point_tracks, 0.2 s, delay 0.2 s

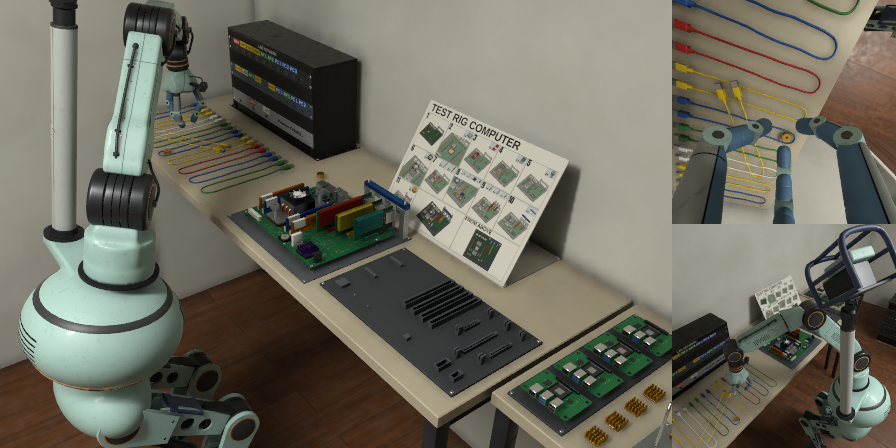R -427 -295 1945, 0 85 52, -91 22 -36, 33, tips 0 -24 146, 21 12 146, -21 12 147. Base. Camera 891, 0 -85 -52
0: (178.3, 77.6, 1.883)
1: (192.7, 117.0, 1.955)
2: (174.3, 120.1, 1.936)
3: (0.000, -0.024, 0.146)
4: (0.021, 0.012, 0.146)
5: (-0.021, 0.012, 0.147)
base: (0.000, 0.000, 0.000)

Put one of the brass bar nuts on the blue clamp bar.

0: (159.9, 84.3, 1.936)
1: (173.1, 121.5, 2.015)
2: (157.1, 126.4, 1.984)
4: (0.022, 0.012, 0.146)
5: (-0.022, 0.012, 0.146)
